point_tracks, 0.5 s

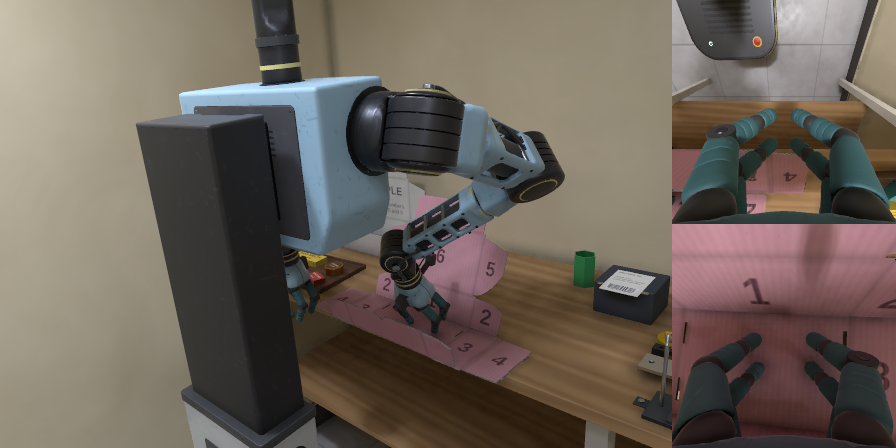R 200 208 1187, 36 70 62, 73 20 -65, 45, tips 19 -31 131, 19 31 131, -19 32 131, -19 -31 131. L -83 205 1260, 20 90 39, -69 -16 71, 14, tips 19 15 131, 19 -15 131, -19 -15 131, -19 15 131. Base. Camera 1410, -10 -95 -31
0: (409.8, 282.5, 1.113)
1: (412.7, 311.7, 1.208)
2: (437.3, 320.9, 1.165)
3: (0.019, -0.031, 0.131)
4: (0.019, 0.031, 0.131)
5: (-0.019, 0.032, 0.131)
6: (-0.019, -0.031, 0.131)
10: (288.0, 265.5, 1.213)
11: (295.3, 307.5, 1.272)
12: (304.4, 311.4, 1.248)
13: (0.019, 0.015, 0.131)
14: (0.019, -0.015, 0.131)
15: (-0.019, -0.015, 0.131)
16: (-0.019, 0.015, 0.131)
base: (0.000, 0.000, 0.000)

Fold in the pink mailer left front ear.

0: (412.8, 288.2, 1.115)
1: (414.4, 315.6, 1.213)
2: (439.1, 325.7, 1.171)
4: (0.019, 0.031, 0.132)
5: (-0.019, 0.039, 0.134)
10: (289.2, 265.5, 1.215)
11: (296.3, 307.5, 1.274)
12: (305.5, 311.4, 1.250)
14: (0.019, -0.016, 0.131)
